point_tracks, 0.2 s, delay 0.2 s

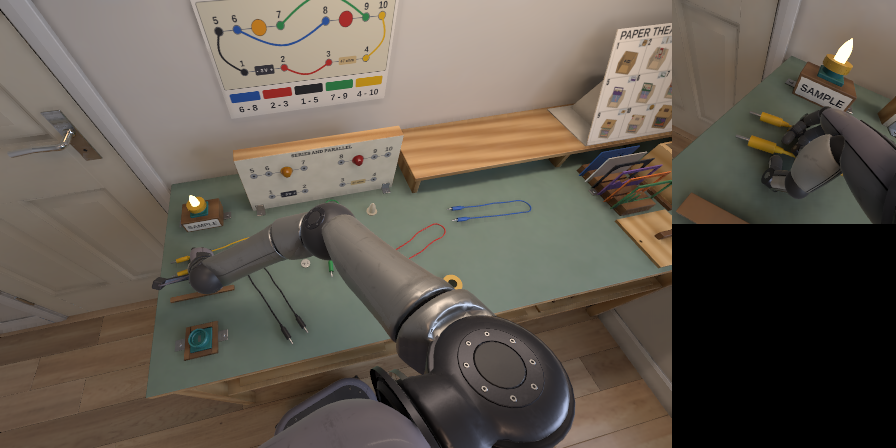R -370 121 749, -49 55 67, -16 -82 55, 10, tips 15 24 91, 14 56 92, 5 36 62, -9 34 56. Base. Head -28 56. Camera 687, 0 -56 -83
0: (200.2, 246.8, 0.668)
1: (191.3, 275.1, 0.741)
2: (192.5, 264.7, 0.757)
3: (0.015, 0.024, 0.091)
4: (0.014, 0.056, 0.092)
5: (0.005, 0.036, 0.062)
6: (-0.009, 0.034, 0.056)
base: (0.000, 0.000, 0.000)
head: (-0.494, 0.976)

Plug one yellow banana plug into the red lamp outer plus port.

0: (200.3, 247.6, 0.669)
1: (191.6, 274.5, 0.744)
2: (192.5, 266.7, 0.756)
3: (0.015, 0.028, 0.091)
4: (0.015, 0.048, 0.092)
